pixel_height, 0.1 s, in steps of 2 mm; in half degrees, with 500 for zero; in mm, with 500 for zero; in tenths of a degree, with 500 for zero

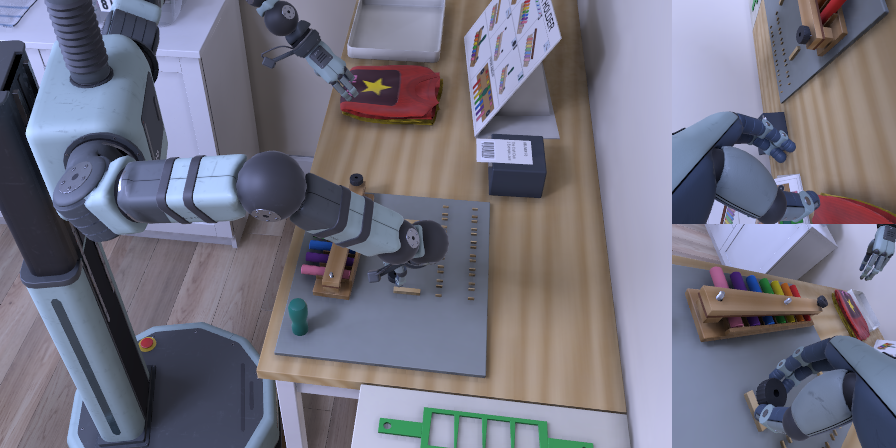R 70 1038 893, 0 100 0, -26 1 97, 21, tips 13 23 104, 20 57 105, 5 55 105, -8 36 47. L -20 976 1371, 43 85 30, -57 0 82, 40, tips 13 -13 104, 20 -66 106, 5 -66 105, -8 -34 55. Base. Camera 1908, -3 71 70, 100 4 0

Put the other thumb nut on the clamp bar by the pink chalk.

R376269437500470501485t501515496i499492498m500493497r500500500 L342088466500500500499t500500500i500500500m500501500r500500500 B500500500
